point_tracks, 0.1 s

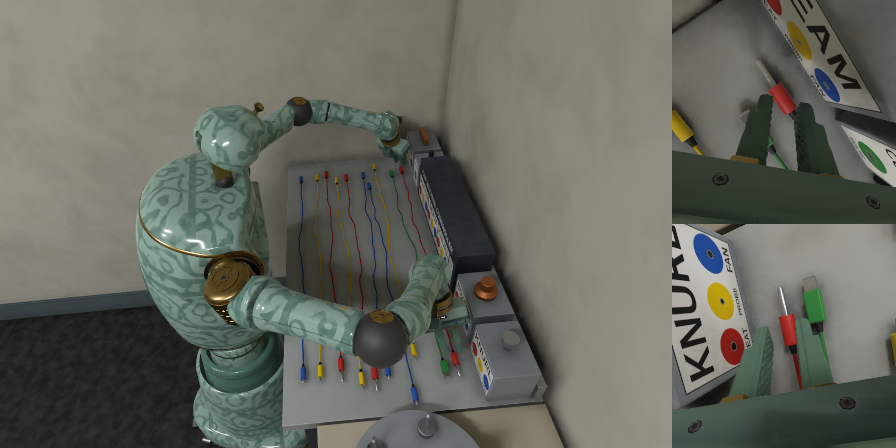R 278 297 1022, 33 89 31, -94 28 19, 21. L 236 -236 1590, 35 46 81, 73 41 -55, 20. Base. Camera 989, -7 -73 -68
0: (438.7, 305.7, 0.984)
1: (459.8, 345.3, 1.018)
2: (443.0, 349.1, 1.026)
10: (390.5, 139.6, 1.492)
11: (402.9, 161.4, 1.579)
12: (394.2, 157.8, 1.601)
base: (0.000, 0.000, 0.000)

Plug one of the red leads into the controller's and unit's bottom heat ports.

0: (439.0, 306.0, 0.987)
1: (460.1, 345.6, 1.021)
2: (443.3, 349.3, 1.028)
10: (390.9, 141.2, 1.492)
11: (403.7, 161.1, 1.582)
12: (393.9, 159.1, 1.602)
